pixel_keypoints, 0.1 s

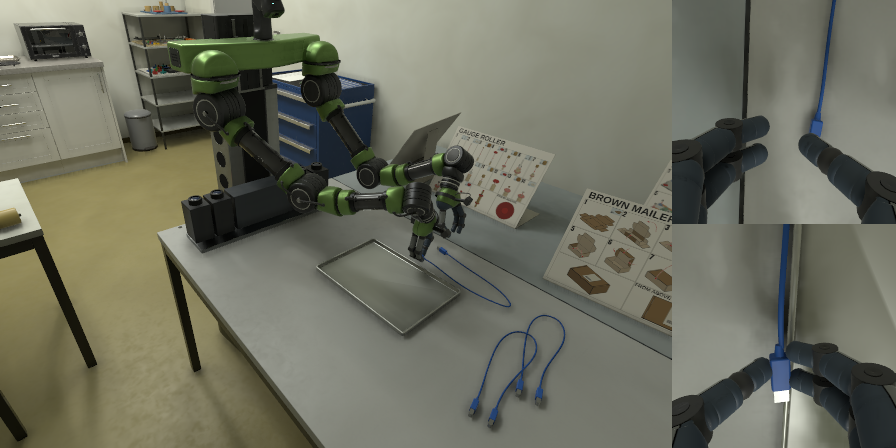R 265 96 1229, -1 85 52, -66 38 -65, 9, tips 0 -16 144, 12 10 146, -12 10 146. L 388 22 1310, 21 91 34, -80 36 -48, 22, tips 0 20 146, 12 -19 146, -12 -19 146. Base. Camera 1479, 3 -86 -51

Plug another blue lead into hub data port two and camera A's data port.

R580502481576550479573554483t500515494i500489495m500489495 L610470485607523492613518488t500499499i500500500m500500500 B500500500
